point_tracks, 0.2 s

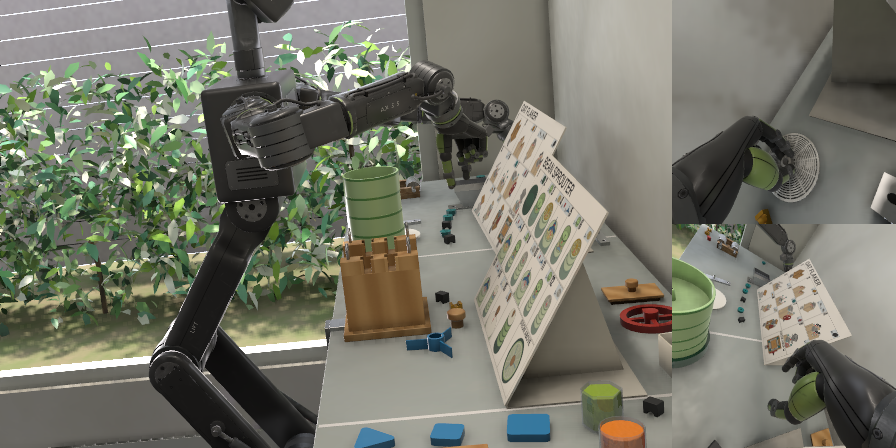R 232 -88 1653, 12 96 26, 55 -29 78, 29, tips 15 16 124, 15 78 125, 6 43 74, -10 40 66, -21 39 60. L 520 -92 2277, 12 96 25, -83 -5 56, 9, tips 15 -33 124, 23 -54 125, 6 -60 125, -10 -40 62, -21 -39 56. Base. Camera 583, -13 -96 -26
0: (452.3, 113.4, 1.622)
1: (452.0, 179.5, 1.634)
2: (463.6, 173.1, 1.672)
3: (0.015, 0.016, 0.124)
4: (0.015, 0.078, 0.125)
5: (0.006, 0.043, 0.074)
6: (-0.010, 0.040, 0.066)
7: (-0.021, 0.039, 0.060)
10: (532.0, 142.2, 2.247)
11: (529.4, 187.4, 2.285)
12: (540.1, 187.7, 2.269)
13: (0.015, -0.033, 0.124)
14: (0.023, -0.054, 0.125)
15: (0.006, -0.060, 0.125)
16: (-0.010, -0.040, 0.062)
17: (-0.021, -0.039, 0.056)
base: (0.000, 0.000, 0.000)

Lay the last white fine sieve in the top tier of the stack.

0: (452.5, 113.4, 1.622)
1: (452.1, 179.5, 1.634)
2: (463.7, 173.1, 1.673)
6: (-0.010, 0.040, 0.065)
7: (-0.021, 0.039, 0.059)
10: (529.4, 132.3, 2.240)
11: (528.5, 177.8, 2.276)
12: (535.9, 177.9, 2.265)
13: (0.016, -0.040, 0.122)
14: (0.022, -0.049, 0.124)
15: (0.006, -0.054, 0.122)
16: (-0.010, -0.040, 0.060)
17: (-0.020, -0.040, 0.054)
